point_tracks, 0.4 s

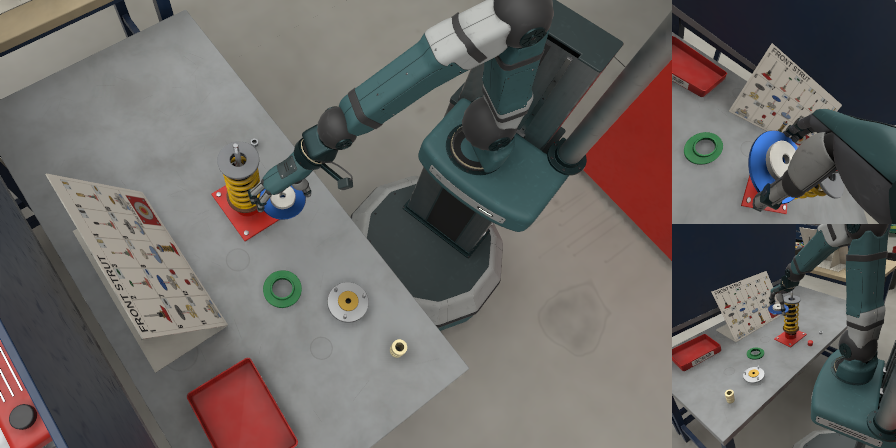R -111 -53 1224, -6 38 92, -95 26 -17, 89, tips 15 -5 125, 21 98 125, 4 99 126. Base. Camera 1372, 6 -39 -92
0: (280.7, 171.6, 1.114)
1: (307.2, 191.4, 1.233)
2: (257.3, 204.5, 1.215)
3: (0.015, -0.005, 0.125)
4: (0.021, 0.098, 0.125)
5: (0.004, 0.099, 0.126)
base: (0.000, 0.000, 0.000)

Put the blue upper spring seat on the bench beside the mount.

0: (309.9, 213.5, 1.153)
1: (328.5, 226.7, 1.274)
2: (289.6, 244.6, 1.253)
3: (0.015, 0.021, 0.126)
4: (0.020, 0.081, 0.127)
5: (0.005, 0.090, 0.126)
